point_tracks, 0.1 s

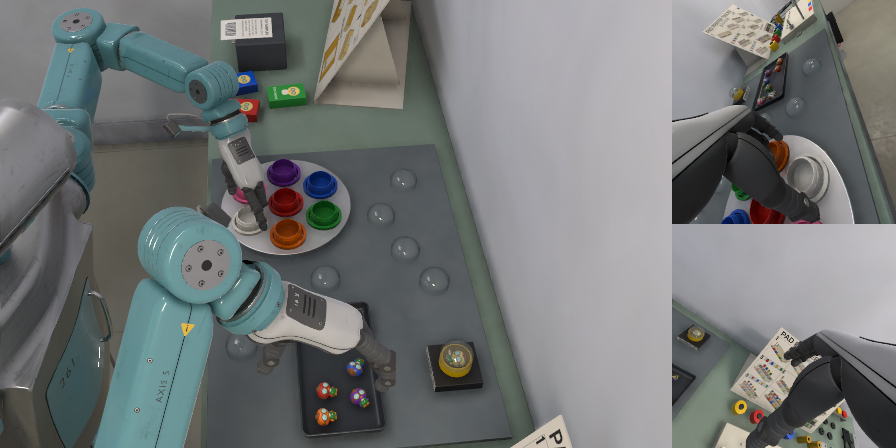R -13 146 759, 1 66 75, 100 5 -5, 96, tips 15 -12 123, 21 106 124, 4 106 125. L -157 -31 1331, 0 66 75, -58 -61 54, 63, tips 15 6 124, 15 -99 125, 7 -44 75. Base. Camera 1896, 0 -66 -75
0: (320.2, 298.0, 0.669)
1: (265.6, 364.3, 0.762)
2: (380.0, 370.6, 0.757)
3: (0.015, -0.012, 0.123)
4: (0.021, 0.106, 0.124)
5: (0.004, 0.106, 0.125)
10: (239.9, 156.1, 1.241)
11: (234.5, 191.8, 1.353)
12: (258.8, 219.7, 1.308)
13: (0.015, 0.006, 0.124)
14: (0.015, -0.099, 0.125)
15: (0.007, -0.044, 0.075)
base: (0.000, 0.000, 0.000)

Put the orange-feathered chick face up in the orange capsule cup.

0: (320.7, 298.2, 0.669)
1: (266.0, 364.5, 0.762)
2: (380.4, 370.8, 0.757)
10: (247.2, 168.1, 1.224)
11: (243.2, 206.9, 1.330)
12: (261.1, 229.3, 1.295)
13: (0.015, -0.008, 0.124)
14: (0.015, -0.085, 0.125)
